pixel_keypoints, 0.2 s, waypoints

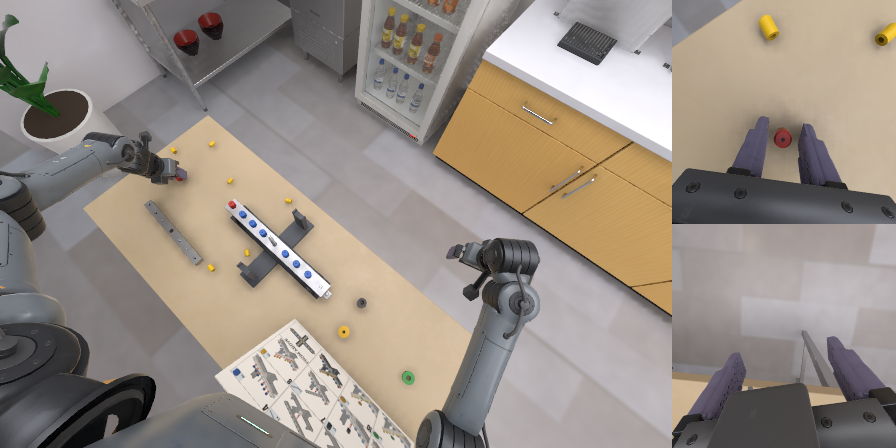R 351 101 735, 9 18 98, 90 41 -16, 94. L -531 -164 936, -2 3 100, 100 -5 2, 35. Base. Head 26 69. Camera 1686, 0 -36 -93

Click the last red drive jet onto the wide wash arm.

R652552500 L320414503344426503339426503 B500500500
